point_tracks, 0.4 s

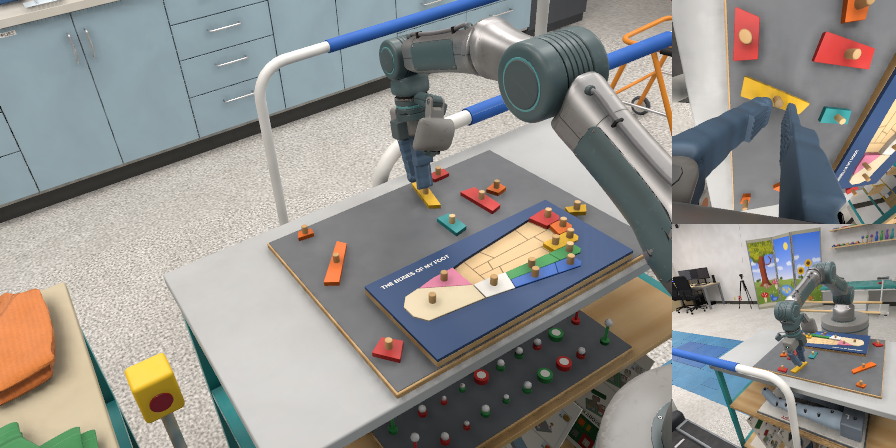R 174 -85 1212, 19 90 39, 36 30 -88, 17. Base. Camera 1508, -11 -81 -58
0: (413.9, 122.3, 1.166)
1: (417.7, 178.2, 1.228)
2: (426.7, 182.6, 1.196)
base: (0.000, 0.000, 0.000)

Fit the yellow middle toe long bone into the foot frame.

0: (415.4, 131.3, 1.177)
1: (419.0, 186.2, 1.239)
2: (428.0, 190.8, 1.207)
